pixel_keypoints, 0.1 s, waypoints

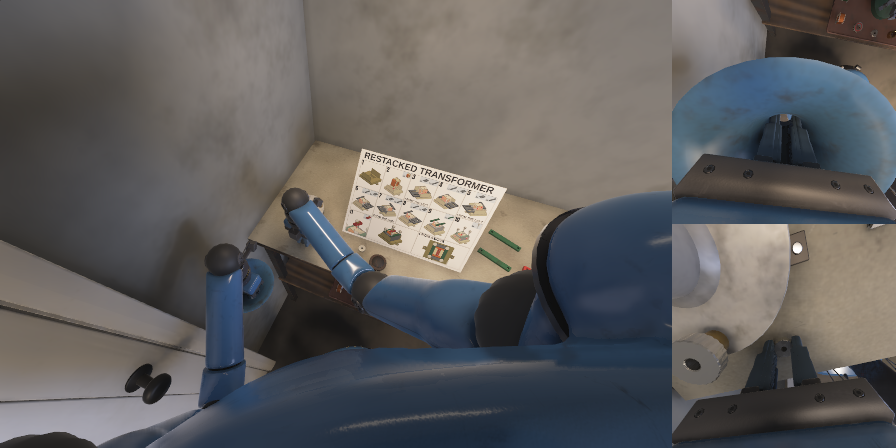R -112 57 890, 0 54 84, 88 39 -25, 22. L -249 201 757, 0 54 84, 92 34 -22, 13. Base. Head -17 57. Camera 798, 0 -54 -84

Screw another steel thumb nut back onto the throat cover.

R463490479464517478469520484 L403577500422603499410595502 B500500500 E504500
